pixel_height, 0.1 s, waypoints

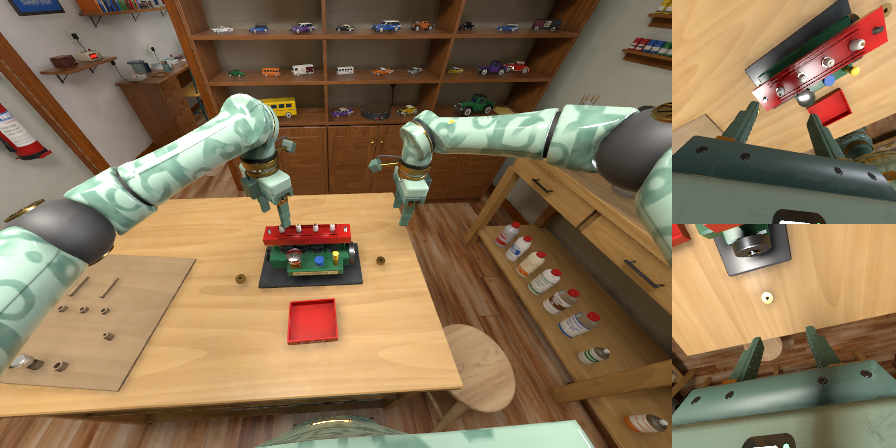R 173 408 439, 0 100 0, -5 0 100, 60. L -142 361 382, 0 100 -1, 73 -1 -68, 68. Base. Camera 591, 0 72 70, 100 0 0

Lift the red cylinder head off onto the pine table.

R400211182500501500500 L293208235501577500500 B500500500
